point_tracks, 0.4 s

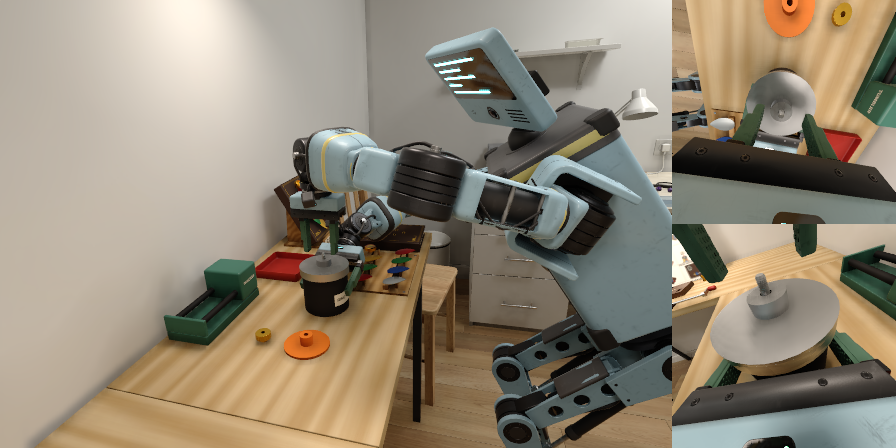R -24 144 916, -36 63 -69, -91 -8 40, 103. L -34 52 880, 5 95 32, -93 -7 37, 54. Base. Camera 479, -6 -95 -32
0: (342.6, 250.1, 0.999)
1: (349.5, 288.8, 0.891)
2: (301.5, 281.5, 0.940)
10: (316.0, 194.0, 0.842)
11: (304.8, 244.6, 0.894)
12: (335.1, 247.7, 0.867)
base: (0.000, 0.000, 0.000)

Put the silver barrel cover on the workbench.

0: (342.3, 250.1, 0.999)
1: (348.9, 288.8, 0.891)
2: (301.5, 281.5, 0.941)
10: (318.5, 205.5, 0.854)
11: (308.1, 254.5, 0.908)
12: (337.5, 258.1, 0.878)
